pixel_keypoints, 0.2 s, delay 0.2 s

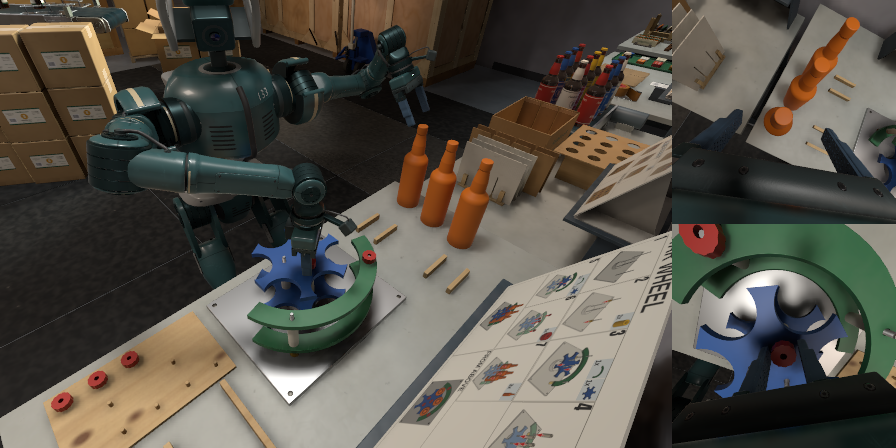R -60 85 782, -4 76 65, -13 64 -76, 38. L 238 -318 1025, 42 83 36, -51 55 -66, 110. Base. Camera 724, 3 -76 -65

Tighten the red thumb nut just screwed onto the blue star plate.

R471494500465545493481568508 L566274500
